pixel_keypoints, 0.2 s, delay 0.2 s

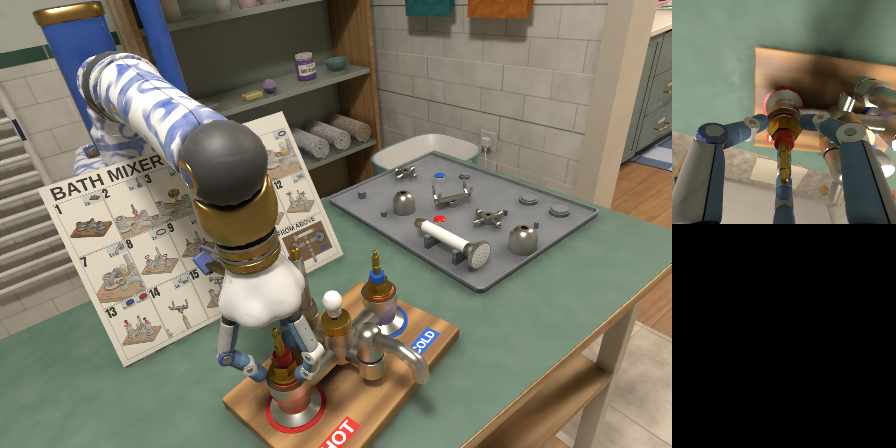R -63 160 506, 14 85 51, 90 -32 29, 41, tips 0 -28 147, 24 14 146, -25 14 146. Base. Camera 498, -13 -84 -52

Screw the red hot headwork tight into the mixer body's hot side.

R423583500436728476455675524t500504500i496498500m504498500 B500500500
